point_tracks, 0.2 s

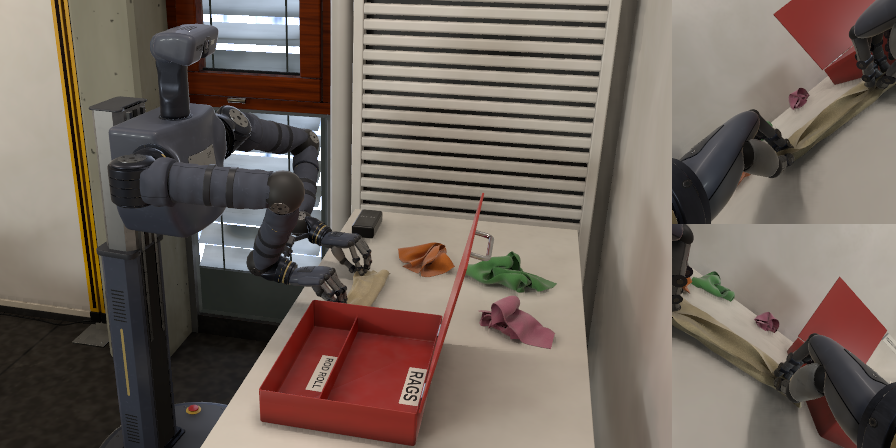R 11 194 1956, 59 80 14, 76 -48 -44, 0, tips 15 37 124, 21 51 126, 4 52 125, -13 53 122, -28 55 109. L 66 127 2122, 52 85 1, -68 41 61, 0, tips 15 -37 124, 21 -51 126, 4 -52 125, -13 -53 122, -28 -54 109. Base. Camera 1747, 0 -93 -38
0: (310.9, 263.0, 1.939)
1: (336.3, 302.9, 1.960)
2: (342.4, 299.4, 1.952)
3: (0.015, 0.037, 0.124)
4: (0.021, 0.051, 0.126)
5: (0.004, 0.052, 0.125)
6: (-0.013, 0.053, 0.122)
7: (-0.028, 0.055, 0.109)
10: (336.2, 232.2, 2.121)
11: (356.8, 271.5, 2.128)
12: (362.0, 268.7, 2.116)
13: (0.015, -0.037, 0.124)
14: (0.021, -0.051, 0.126)
15: (0.004, -0.052, 0.125)
16: (-0.013, -0.053, 0.122)
17: (-0.028, -0.054, 0.109)
base: (0.000, 0.000, 0.000)

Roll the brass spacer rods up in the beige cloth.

0: (310.9, 263.0, 1.939)
1: (333.7, 304.4, 1.964)
2: (345.1, 297.9, 1.948)
3: (0.015, 0.031, 0.124)
4: (0.021, 0.065, 0.126)
5: (0.004, 0.063, 0.125)
6: (-0.012, 0.062, 0.122)
7: (-0.028, 0.063, 0.109)
10: (336.2, 232.2, 2.121)
11: (354.6, 272.6, 2.133)
12: (364.2, 267.5, 2.111)
13: (0.015, -0.031, 0.124)
14: (0.021, -0.065, 0.126)
15: (0.004, -0.063, 0.126)
16: (-0.013, -0.061, 0.122)
17: (-0.028, -0.063, 0.109)
